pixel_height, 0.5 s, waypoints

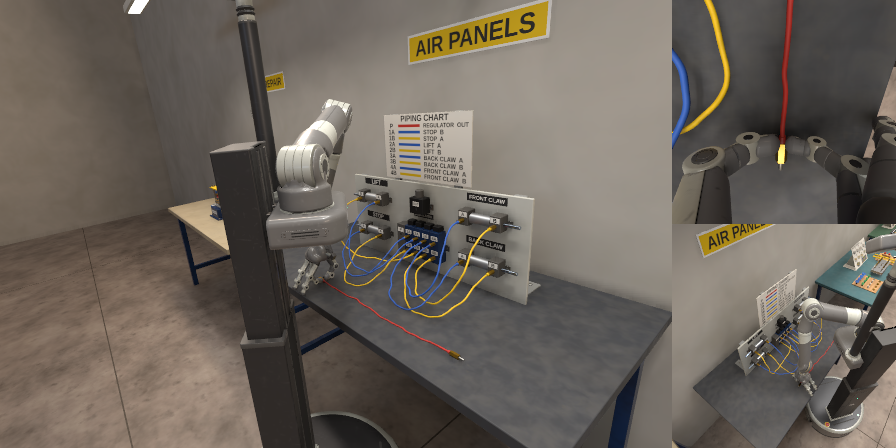R -122 691 1361, 0 100 0, -81 0 -59, 5, tips 0 -17 158, 30 116 164, 0 12 160, -30 116 164. Base. Camera 701, -3 31 95, 100 10 0

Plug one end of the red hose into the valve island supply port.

R322280009500500500495t500518489i500487509m500472480r500487509
